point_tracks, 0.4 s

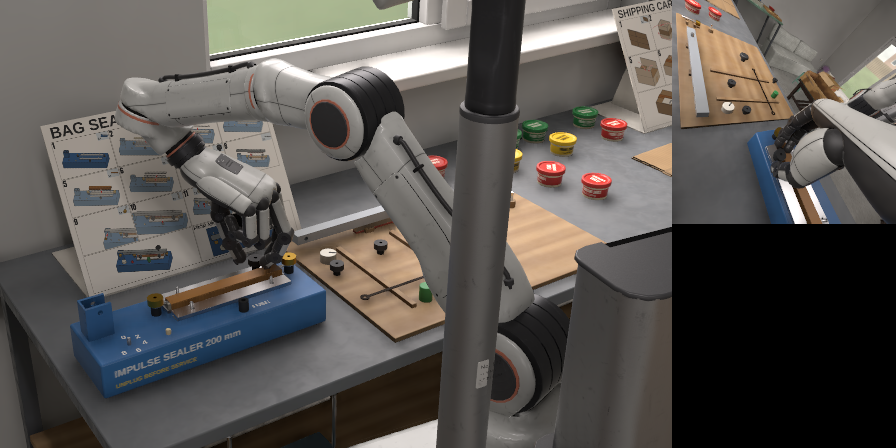R -134 47 1596, 7 89 45, 97 4 -23, 26, tips 21 43 177, 34 90 178, 9 90 178, -14 58 90, -30 56 84. Base. Camera 887, 1 -88 -47
0: (244.0, 184.9, 1.543)
1: (238.9, 251.3, 1.602)
2: (266.0, 252.6, 1.591)
3: (0.021, 0.043, 0.177)
4: (0.034, 0.090, 0.178)
5: (0.009, 0.090, 0.178)
6: (-0.014, 0.058, 0.090)
7: (-0.030, 0.056, 0.084)
base: (0.000, 0.000, 0.000)

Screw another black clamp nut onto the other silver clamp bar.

0: (251.2, 171.2, 1.532)
1: (244.6, 238.7, 1.591)
2: (273.5, 239.7, 1.581)
3: (0.021, 0.041, 0.177)
4: (0.034, 0.092, 0.178)
5: (0.009, 0.092, 0.178)
6: (-0.014, 0.057, 0.093)
